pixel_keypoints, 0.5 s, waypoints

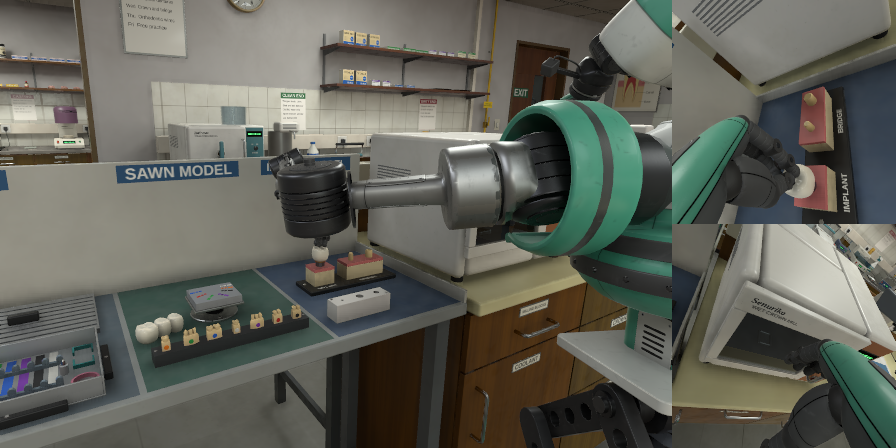R 458 -144 923, -2 97 25, -14 -25 96, 96, tips 15 -12 123, 21 106 124, 4 106 125, -13 107 122, -28 104 102. L -37 42 1040, 0 97 26, -50 22 -84, 0, tips 14 -45 123, 24 -49 124, 4 -46 123, -10 -42 56, -22 -42 51. Base. Camera 411, 2 -97 -24

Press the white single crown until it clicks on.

R718311503728402503694394503 L483456504482531501486528501t503481492i496509497m501506496r500500500l501500500 B500500500
